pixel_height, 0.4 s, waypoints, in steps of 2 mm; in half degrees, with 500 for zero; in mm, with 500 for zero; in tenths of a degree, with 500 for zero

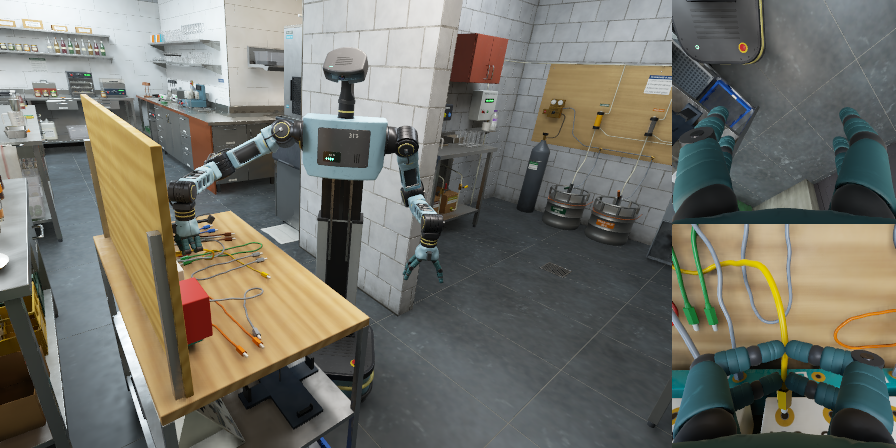R -452 588 1067, 0 100 0, 61 0 -79, 0, tips 19 -7 109, 19 9 109, -19 8 108, -19 -9 109. L 372 705 1205, 0 100 0, 100 0 -6, 112, tips 19 66 131, 19 -66 131, -19 -66 131, -19 66 131. Base. Camera 1540, 2 39 92, 100 -5 0

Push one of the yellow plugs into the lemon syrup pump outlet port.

R185255476499500501500t500515485i500479478m500479479r500521478 L422275417500500500500t500500500r500500500 B500500500
